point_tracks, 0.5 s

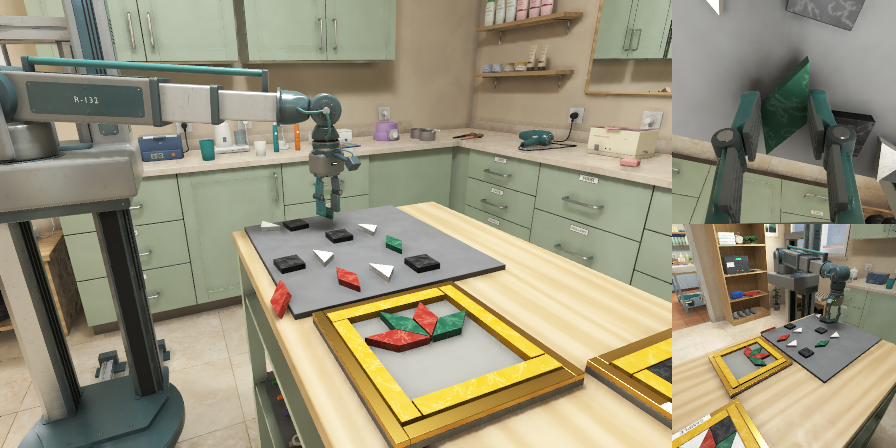R -19 -40 965, 3 94 34, -74 25 -62, 33. Base. Camera 346, -3 -94 -33
0: (325.5, 156.9, 0.924)
1: (335.4, 204.1, 0.981)
2: (318.9, 208.8, 0.948)
base: (0.000, 0.000, 0.000)

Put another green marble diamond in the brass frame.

0: (339.7, 166.9, 0.786)
1: (350.7, 222.4, 0.835)
2: (331.4, 225.9, 0.819)
